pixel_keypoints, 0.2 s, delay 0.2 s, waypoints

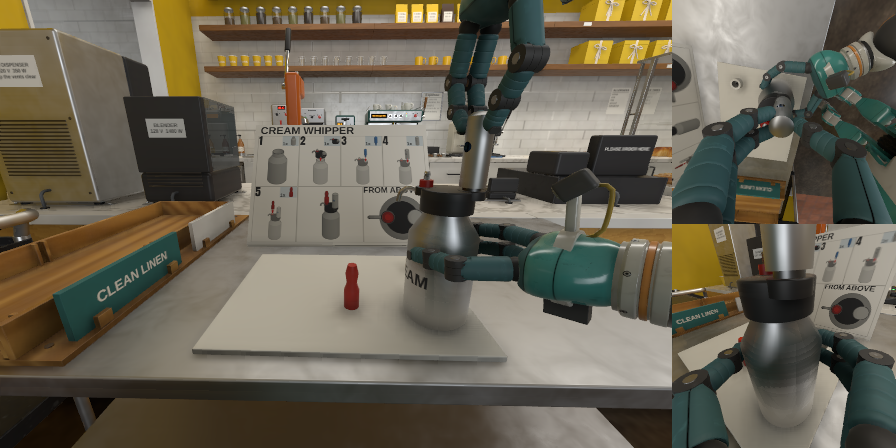R 133 27 323, -59 -9 80, 80 -18 57, 72, tips 0 -47 145, 12 42 146, -12 42 146. L 149 -107 268, 0 95 30, 8 30 -95, 16, tips 0 16 145, 12 -17 147, -12 -16 146. Base. Head 25 17. Camera 224, 0 -96 -29

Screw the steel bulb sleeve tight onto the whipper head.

R735564499587543514624520488t500542489i500468493m500468493 L666130503645339530643341474t500476488i500522491m500517493 B500501500 E499500
